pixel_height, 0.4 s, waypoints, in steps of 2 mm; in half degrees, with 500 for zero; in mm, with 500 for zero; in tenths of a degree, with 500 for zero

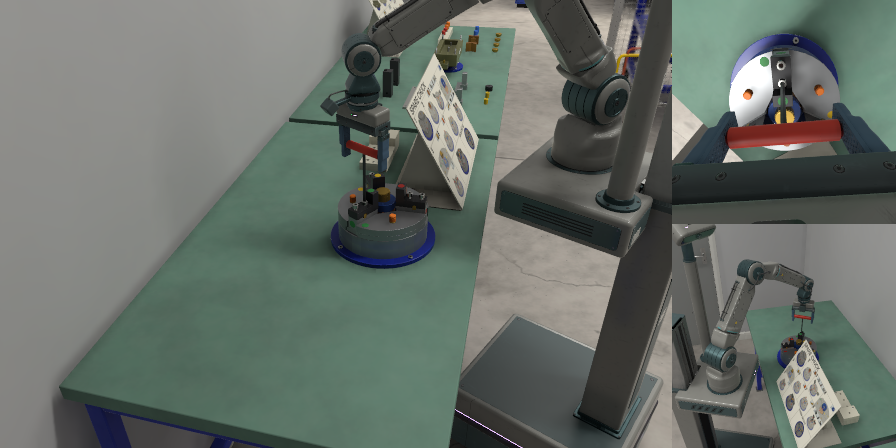R 37 602 1174, 1 100 1, -71 0 71, 95. Base. Camera 1679, -2 55 84, 100 4 0

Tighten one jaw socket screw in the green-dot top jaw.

R363157538500597501490 B500500500
